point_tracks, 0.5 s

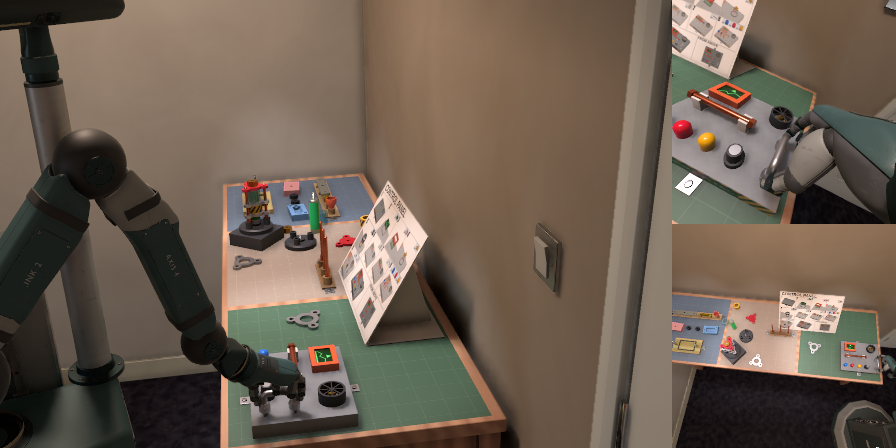R -107 324 1378, -1 73 68, 99 -9 10, 41, tips 15 9 124, 15 86 126, 7 45 63. Base. Camera 867, -4 -93 -36
0: (274.2, 357.8, 1.296)
1: (261.0, 398.5, 1.375)
2: (293.9, 394.9, 1.381)
3: (0.015, 0.009, 0.124)
4: (0.015, 0.086, 0.126)
5: (0.007, 0.045, 0.063)
base: (0.000, 0.000, 0.000)

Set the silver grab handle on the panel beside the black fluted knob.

0: (275.0, 364.1, 1.299)
1: (265.5, 403.8, 1.379)
2: (291.0, 401.0, 1.384)
3: (0.014, 0.009, 0.124)
4: (0.016, 0.087, 0.125)
